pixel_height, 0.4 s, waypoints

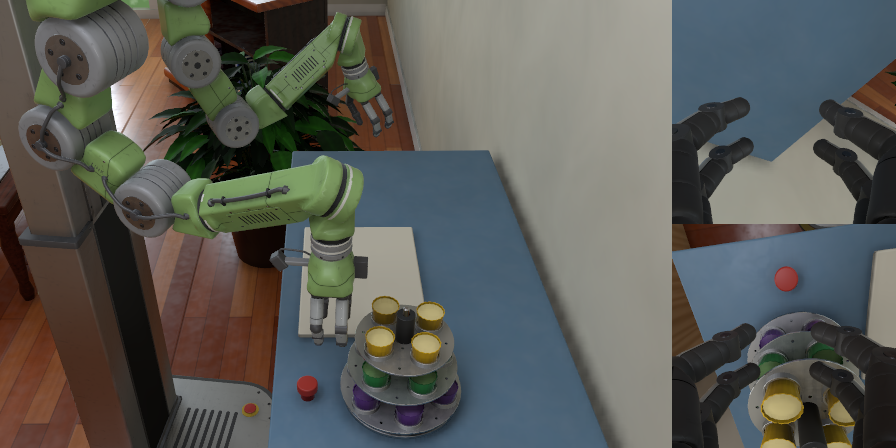R -5 741 773, 0 100 0, 9 0 100, 42, tips 19 -29 146, 18 29 147, -18 29 146, -18 -29 147. L 91 747 1485, 29 94 18, -53 0 85, 54, tips 19 35 146, 18 -35 147, -18 -34 146, -18 34 146. Base. Camera 919, 0 58 82, 100 0 0

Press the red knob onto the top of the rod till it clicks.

R306365077500553500501t500500500i500499500m500500500r500500500 L372121172t500500500i500501500m500500500r500500500 B500500500
